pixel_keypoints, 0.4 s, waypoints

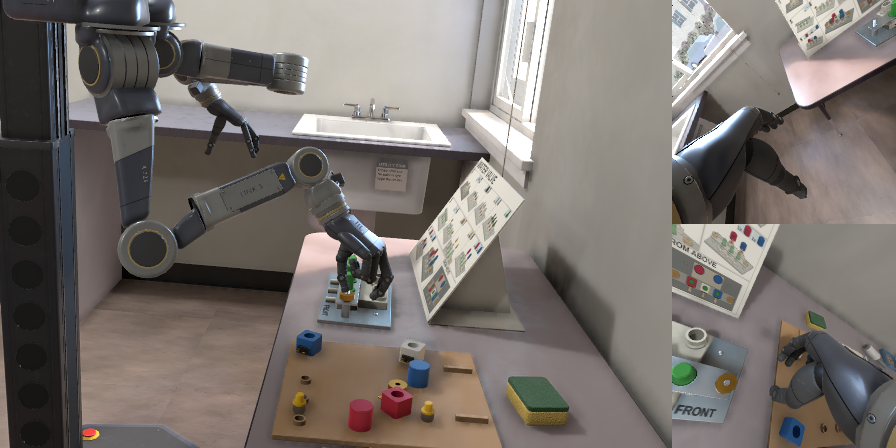R 44 115 1248, -8 96 28, 95 16 -28, 40, tips 15 19 124, 24 74 125, 6 74 125, -10 40 66, -22 39 60. L -276 -190 1829, -8 96 28, -99 -4 -12, 96, tips 15 12 123, 21 -106 124, 4 -106 125, -13 -107 122, -28 -104 102. Base. Camera 556, 8 -96 -28

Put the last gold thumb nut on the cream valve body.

R560550374537650378569660377t500500500i500500500m500501500r500500499l500500500 L397323500 B500500500
